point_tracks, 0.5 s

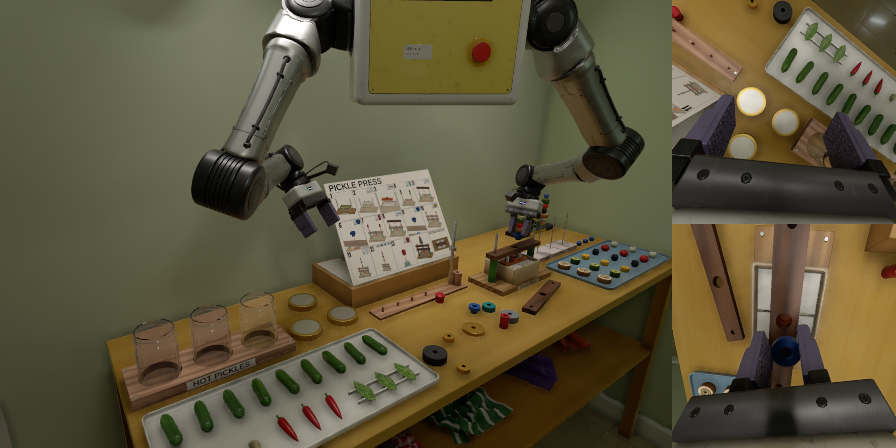R 580 22 1341, -23 97 4, -76 -20 62, 29. L -36 1 1016, 52 85 -6, -50 25 -83, 94. Base. Camera 594, 0 -95 -31
0: (526.7, 193.0, 1.335)
1: (525.3, 231.5, 1.325)
2: (509.6, 228.2, 1.356)
10: (294.4, 181.6, 1.024)
11: (306.8, 229.7, 0.969)
12: (332.1, 218.0, 1.063)
base: (0.000, 0.000, 0.000)

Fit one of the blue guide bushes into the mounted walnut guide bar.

0: (523.8, 198.3, 1.322)
1: (517.7, 236.2, 1.321)
2: (511.2, 234.8, 1.334)
